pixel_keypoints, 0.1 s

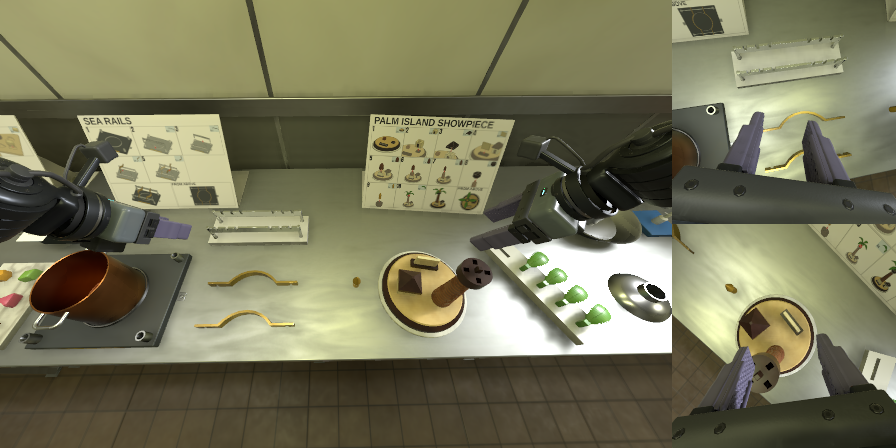R 281 7 413, -29 33 90, 61 -65 44, 68. L -309 7 420, 14 15 98, 95 25 -17, 43. Base. Camera 635, 0 -56 -83

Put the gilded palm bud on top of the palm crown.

R729463500 L259487500 B498493500
